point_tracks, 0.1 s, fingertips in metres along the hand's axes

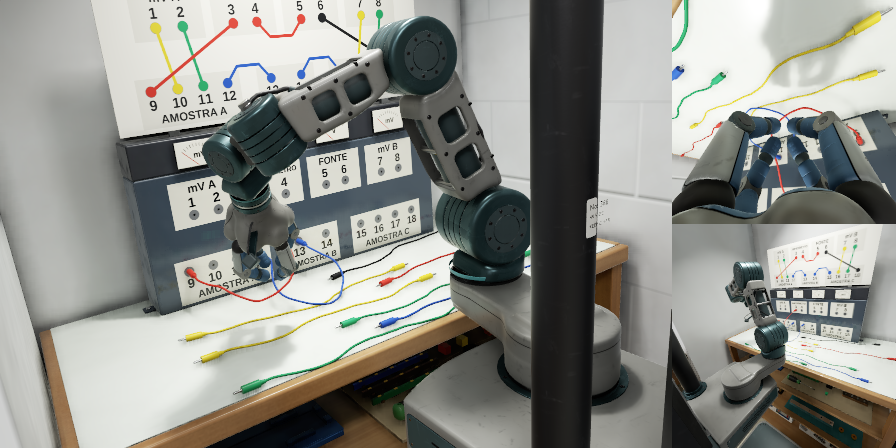R -109 71 938, 9 67 74, -72 -47 51, 19, tips 0 -19 157, 19 0 157, 0 19 158, -19 0 157. Base. Camera 441, -10 -95 -28
0: (256.8, 217.4, 0.850)
1: (278.6, 270.8, 0.928)
2: (263.3, 259.2, 0.948)
3 thumb: (0.000, -0.019, 0.157)
4 index: (0.019, 0.000, 0.157)
5 middle: (0.000, 0.019, 0.158)
6 ring: (-0.019, 0.000, 0.157)
base: (0.000, 0.000, 0.000)

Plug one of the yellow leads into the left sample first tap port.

0: (282.7, 213.7, 0.875)
1: (306.4, 267.0, 0.948)
2: (293.4, 255.0, 0.973)
5 middle: (0.000, 0.020, 0.157)
